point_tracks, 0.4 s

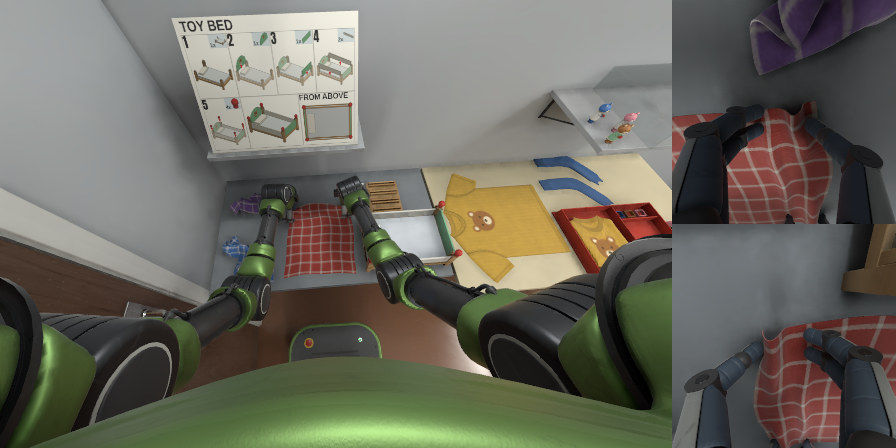R 37 -63 1027, 0 50 87, 13 86 -50, 44, tips 0 -32 145, 12 30 147, -12 30 147. L -185 -45 1016, 0 50 87, 18 -85 49, 45, tips 0 32 146, 12 -30 146, -12 -29 147. Base. Camera 894, 0 -47 -88
0: (344.7, 190.7, 0.923)
1: (342.6, 202.0, 1.043)
2: (344.8, 214.4, 1.011)
3: (0.000, -0.032, 0.145)
4: (0.012, 0.030, 0.147)
5: (-0.012, 0.030, 0.147)
10: (286.2, 195.3, 0.912)
11: (293.1, 206.0, 1.032)
12: (288.9, 218.8, 1.000)
13: (0.000, 0.032, 0.146)
14: (0.012, -0.030, 0.146)
15: (-0.012, -0.029, 0.147)
base: (0.000, 0.000, 0.000)

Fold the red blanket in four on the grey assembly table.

0: (344.9, 191.2, 0.923)
1: (343.0, 203.5, 1.040)
2: (344.8, 213.8, 1.014)
3: (0.000, -0.026, 0.145)
4: (0.012, 0.023, 0.147)
5: (-0.012, 0.023, 0.147)
10: (286.3, 196.0, 0.914)
11: (292.5, 208.7, 1.029)
12: (289.7, 217.3, 1.007)
13: (0.000, 0.026, 0.146)
14: (0.012, -0.025, 0.147)
15: (-0.012, -0.023, 0.147)
